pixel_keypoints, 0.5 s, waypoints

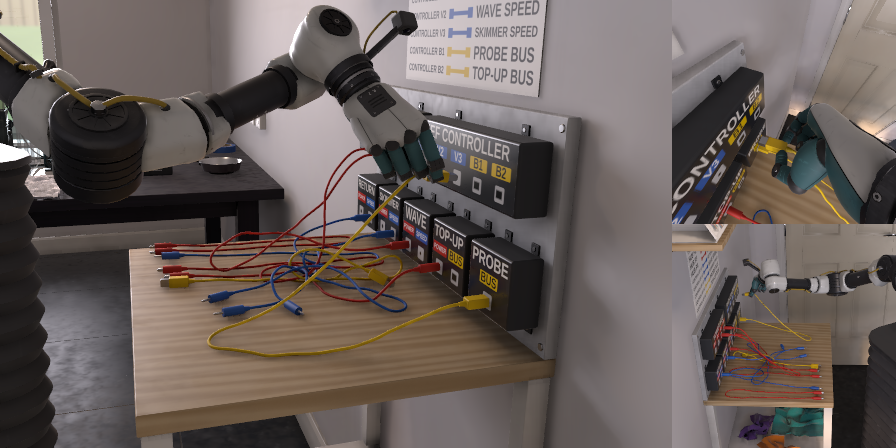R 116 -53 847, 44 81 39, 31 28 -91, 4, tips 18 33 107, 18 59 109, 6 45 63, -10 42 56, -22 42 51. Base. Camera 373, 1 -97 -26

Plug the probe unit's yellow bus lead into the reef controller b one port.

R568329514602449511609455516t502519489i505481487m500500500r500500500l500500500 B500500500
